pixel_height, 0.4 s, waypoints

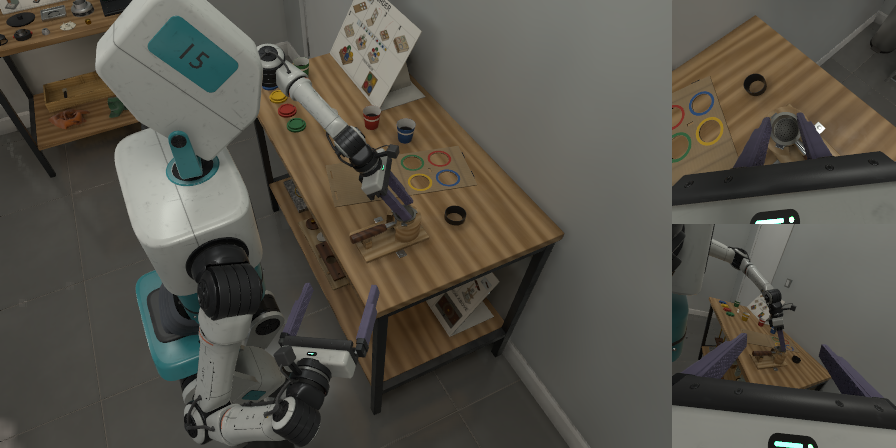R -27 824 516, 27 7 96, 93 -29 -24, 128. L 145 1003 885, 56 82 -11, -18 0 -98, 46. Base. Camera 1104, -3 77 64, 100 4 0

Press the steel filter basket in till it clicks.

R339291280500500500500 L405211088500500500500 B500500500
